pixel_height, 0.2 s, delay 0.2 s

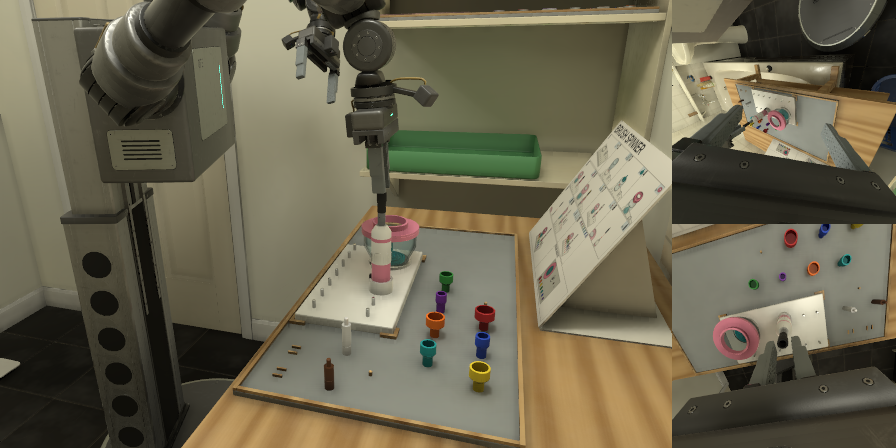R 67 223 793, 8 100 -3, -30 0 -95, 22. L -46 109 1209, -7 80 -59, 53 53 66, 110. Base. Camera 440, -1 35 94, 100 2 0

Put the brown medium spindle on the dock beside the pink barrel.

R368164261499500498511 L316085331 B500500500
